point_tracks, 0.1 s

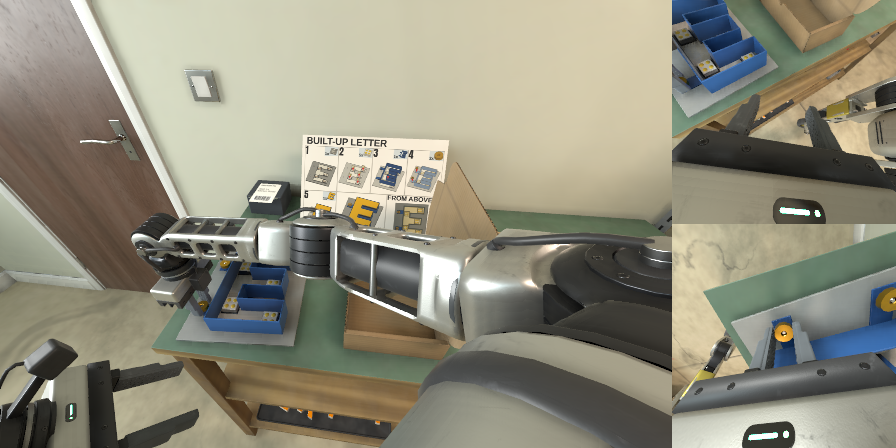R -303 181 561, 0 77 63, 15 -63 77, 24. L -211 227 333, 59 20 78, 63 49 -60, 64. Base. Head -39 39. Camera 526, 0 -78 -63
0: (179.2, 268.1, 0.485)
1: (194.6, 312.2, 0.544)
2: (205.7, 295.0, 0.577)
10: (41.8, 434.9, 0.240)
11: (186.0, 423.7, 0.308)
12: (170.1, 366.5, 0.359)
base: (0.000, 0.000, 0.000)
head: (-0.684, 0.683)

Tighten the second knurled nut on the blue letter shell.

0: (179.0, 268.7, 0.486)
1: (196.0, 307.1, 0.555)
2: (204.2, 300.7, 0.568)
10: (42.3, 434.4, 0.240)
11: (186.2, 423.3, 0.308)
12: (170.3, 366.3, 0.359)
